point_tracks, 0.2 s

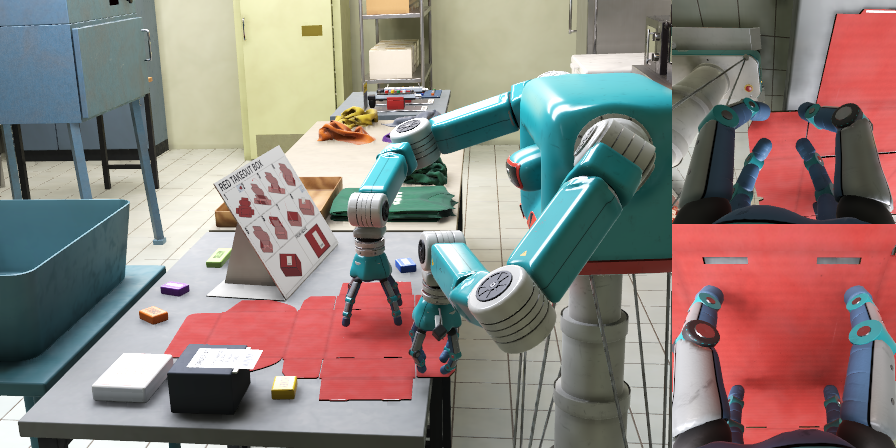R 75 177 1845, 5 96 28, 65 18 -74, 126, tips 0 -73 123, 72 0 123, 0 72 123, -72 0 123. L 171 242 1595, -3 92 39, -75 23 -62, 39, tips 0 27 123, 26 0 123, 0 -26 123, -26 0 123. Base. Camera 714, -4 -96 -28
0: (369.4, 254.0, 1.811)
1: (348.1, 301.2, 1.899)
2: (397.0, 319.1, 1.791)
3: (0.000, -0.073, 0.123)
4: (0.072, 0.000, 0.123)
5: (0.000, 0.072, 0.123)
6: (-0.072, 0.000, 0.123)
10: (437.2, 299.5, 1.549)
11: (420.5, 365.7, 1.577)
12: (443.7, 354.7, 1.613)
13: (0.000, 0.027, 0.123)
14: (0.026, 0.000, 0.123)
15: (0.000, -0.026, 0.123)
16: (-0.026, 0.000, 0.123)
base: (0.000, 0.000, 0.000)

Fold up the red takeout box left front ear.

0: (369.5, 261.3, 1.815)
1: (348.2, 308.1, 1.902)
2: (397.0, 326.4, 1.794)
10: (438.1, 308.8, 1.551)
11: (420.7, 374.0, 1.581)
12: (444.1, 362.4, 1.618)
15: (0.000, -0.027, 0.123)
